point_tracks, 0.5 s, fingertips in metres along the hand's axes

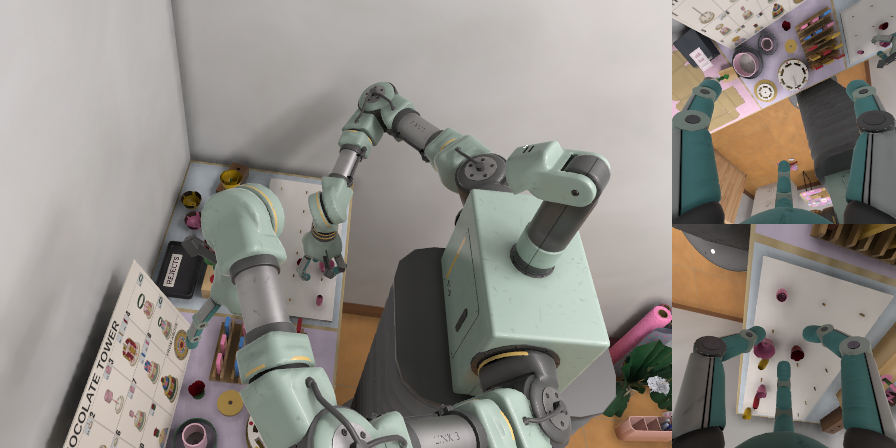R -44 110 1426, -11 61 78, -93 -34 13, 49, tips 0 -32 147, 29 16 147, -28 16 146. L -133 141 857, -11 62 78, 4 -78 62, 142, tips 0 82 147, 71 -41 147, -71 -41 147. Base. Camera 1291, 11 -61 -78
0: (321.8, 239.0, 1.332)
1: (330.2, 272.8, 1.421)
2: (304.1, 262.9, 1.430)
3 thumb: (0.000, -0.032, 0.147)
4 index: (0.029, 0.016, 0.147)
5 middle: (-0.028, 0.016, 0.146)
10: (243.9, 274.4, 0.763)
11: (252.1, 272.9, 0.907)
12: (237.5, 370.2, 0.807)
13 thumb: (0.000, 0.082, 0.147)
14 index: (0.071, -0.041, 0.147)
15 middle: (-0.071, -0.041, 0.147)
base: (0.000, 0.000, 0.000)

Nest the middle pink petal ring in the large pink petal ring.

0: (330.8, 245.8, 1.353)
1: (338.6, 279.1, 1.442)
2: (312.9, 268.7, 1.452)
3 thumb: (0.000, -0.033, 0.147)
5 middle: (-0.028, 0.017, 0.146)
10: (243.6, 274.5, 0.764)
11: (251.8, 273.0, 0.908)
12: (237.2, 370.3, 0.807)
